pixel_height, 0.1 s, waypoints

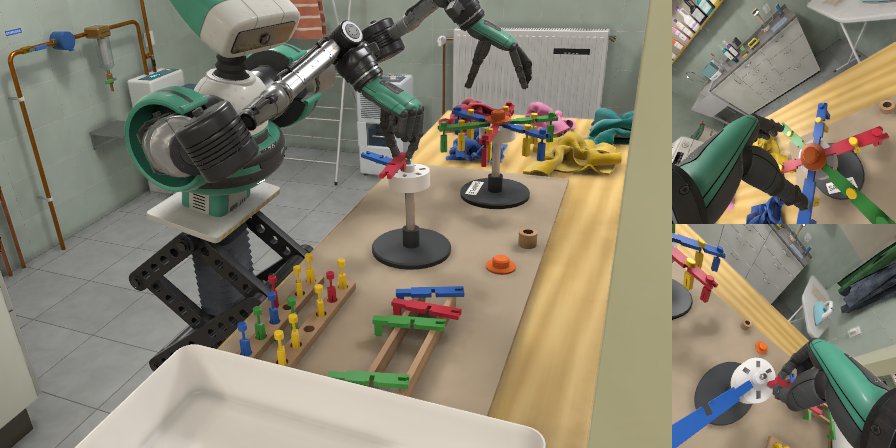R 96 414 1123, -1 100 -10, 91 -3 -41, 3, tips 15 34 124, 16 57 125, 6 45 62, -10 42 56, -22 42 51. L 324 374 1402, 0 100 -1, -97 0 25, 96, tips 15 12 123, 21 -106 124, 4 -106 125, -13 -107 122, -28 -104 102. Base. Camera 640, -3 44 90, 100 7 0

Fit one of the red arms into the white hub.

R403154220495504502497t501512497i502490496m500500500r500500500l501499500 L496082267500501500500 B501499500
